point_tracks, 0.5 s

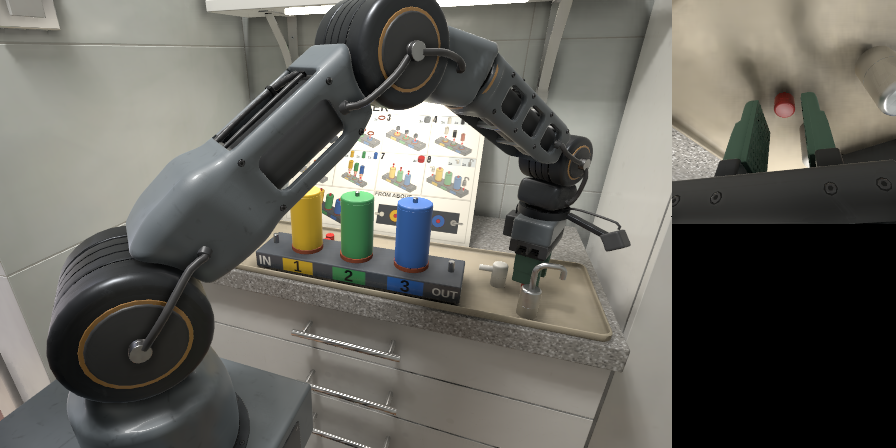R 315 77 627, 2 91 40, -66 32 -69, 30. Camera 364, -2 -91 -40
0: (543.9, 201.3, 0.578)
1: (533.7, 264.6, 0.644)
2: (524.1, 277.0, 0.610)

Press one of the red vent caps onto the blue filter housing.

0: (542.7, 209.8, 0.583)
1: (532.7, 271.7, 0.649)
2: (523.2, 284.4, 0.615)
